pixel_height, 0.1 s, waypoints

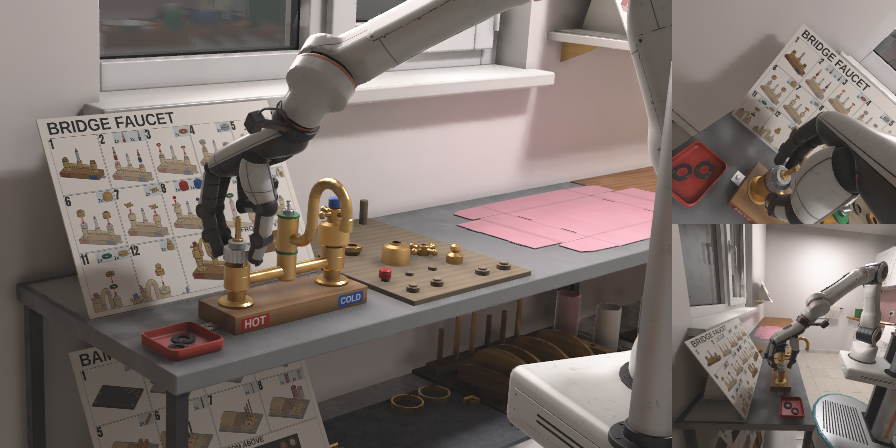R -116 445 1514, 1 100 -1, -74 1 67, 42, tips 22 35 177, 34 98 178, 9 98 178, -14 57 91, -30 56 83. Base. Camera 559, 1 26 97, 100 -4 0

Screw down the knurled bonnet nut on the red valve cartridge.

R239244115500473500501t500500500i500500500m500500500r500500502l500499501 B500500500
